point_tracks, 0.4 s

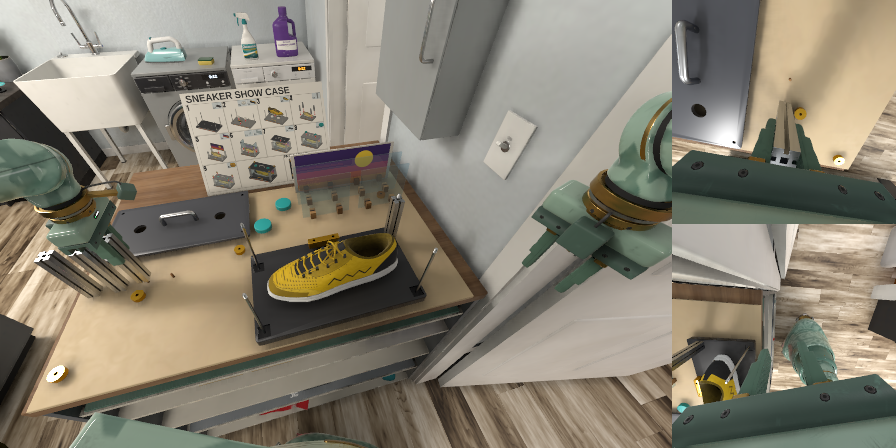R 305 67 369, 0 68 73, 53 62 -58, 38. L -447 60 528, 0 68 73, 25 71 -66, 24. Base. Head 9 47. Camera 1414, 0 -68 -73
0: (614.3, 209.5, 0.281)
1: (528.2, 255.5, 0.386)
2: (568.7, 284.9, 0.352)
10: (74.2, 210.4, 0.440)
11: (114.3, 260.8, 0.514)
12: (120.8, 244.0, 0.543)
base: (0.000, 0.000, 0.000)
head: (0.150, 0.822)

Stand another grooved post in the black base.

0: (614.7, 209.7, 0.281)
1: (528.4, 255.6, 0.386)
2: (569.0, 285.0, 0.352)
10: (72.3, 175.3, 0.393)
11: (117.7, 234.2, 0.470)
12: (123.0, 221.2, 0.492)
